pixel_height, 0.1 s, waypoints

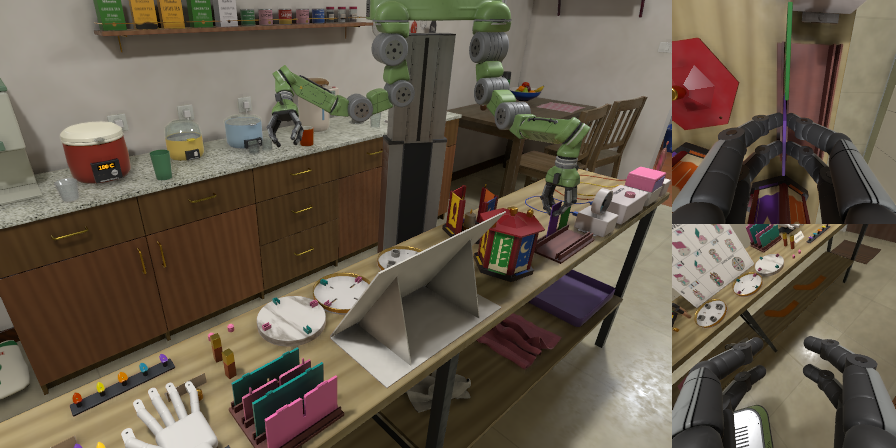R -176 424 1461, 5 71 -70, -98 15 9, 45, tips 18 -30 147, 18 30 147, -18 30 147, -18 -30 147. L 714 597 1252, 3 100 -3, 63 -4 -78, 0, tips 18 7 147, 18 -7 147, -18 -7 147, -18 7 146. Base. Camera 709, 0 46 89, 100 0 0

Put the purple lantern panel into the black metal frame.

R284139284500500499501t500499500i500501499m500500499r500499499 L555209113500500500500t500486493i500521489m500521488r500482490 B500500500
